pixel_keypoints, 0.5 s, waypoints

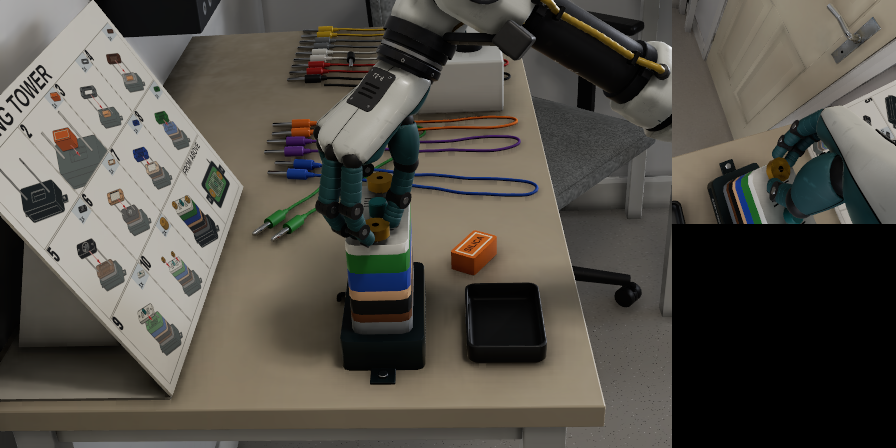R 37 -2 886, 9 86 50, -81 36 -47, 19, tips 15 31 124, 23 66 125, 6 65 125, -9 41 58, -21 40 52. Base. Camera 1441, -8 -87 -50

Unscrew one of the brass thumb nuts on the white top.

R530313500543479508534515487t500499500i500501500m500501500r500501500l500500500 B500500500
